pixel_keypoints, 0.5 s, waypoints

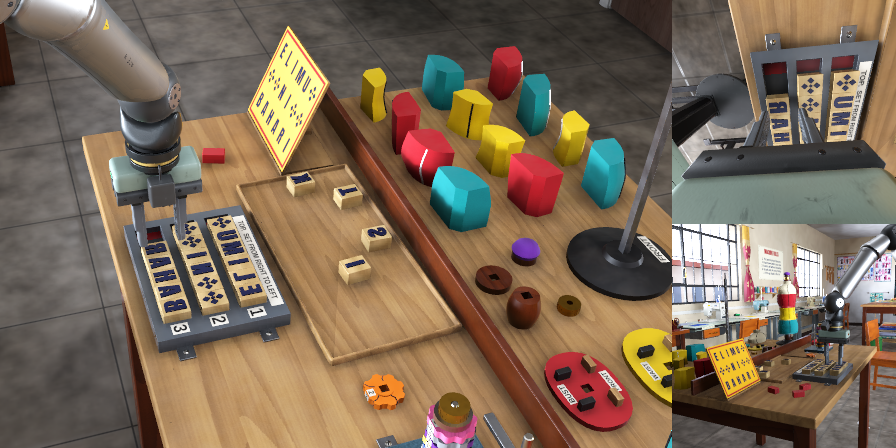R -239 12 1253, -5 78 62, 94 -18 30, 41. Base. Camera 1643, 5 -78 -62

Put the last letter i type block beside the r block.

R460403497436519495480503499 B500500500
